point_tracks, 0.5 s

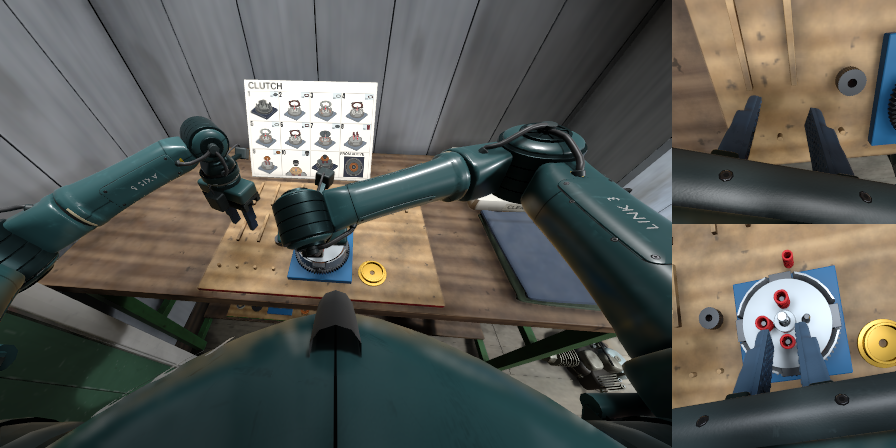R -35 26 475, 2 15 99, 100 2 -2, 22. L -221 -7 539, 1 66 75, 91 30 -27, 42. Base. Head 0 49. Camera 496, 0 -66 -75
0: (311.2, 228.1, 0.356)
1: (308.5, 234.9, 0.475)
2: (328.2, 235.3, 0.474)
10: (223.9, 180.2, 0.448)
11: (253.5, 224.0, 0.530)
12: (232.9, 216.3, 0.547)
base: (0.000, 0.000, 0.000)
head: (-0.002, 0.851)

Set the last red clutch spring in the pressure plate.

0: (327.4, 206.6, 0.352)
1: (308.8, 223.2, 0.463)
2: (327.9, 218.0, 0.472)
10: (224.0, 180.2, 0.448)
11: (253.6, 224.0, 0.530)
12: (233.0, 216.3, 0.547)
head: (0.000, 0.851)
